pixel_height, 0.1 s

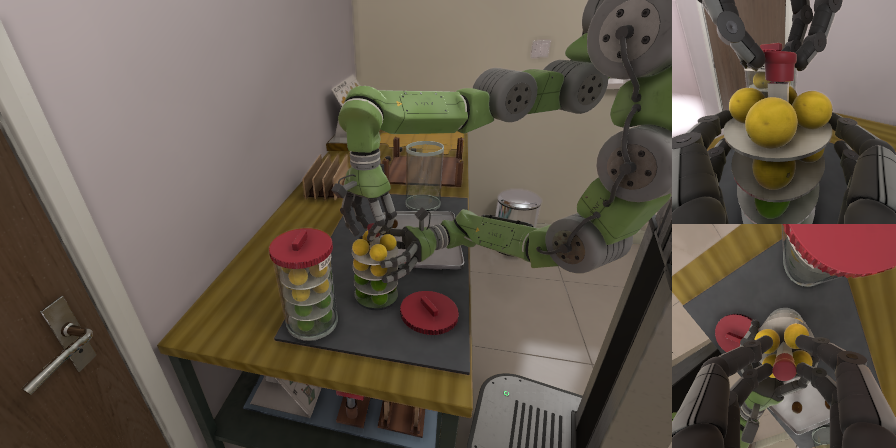R 37 422 706, 0 100 0, -73 1 68, 24, tips 18 -20 147, 18 21 147, -18 22 147, -18 -21 147. L 49 505 725, -95 3 -31, -31 0 95, 100, tips 18 52 147, 18 -64 145, -18 -71 147, -18 71 147. Base. Camera 632, -4 50 87, 100 8 0

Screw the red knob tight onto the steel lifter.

R366227211499535501494t500503499i500496499m500497500r500504500 L374254127500500500485t500483499i500522503m500500500r500499500
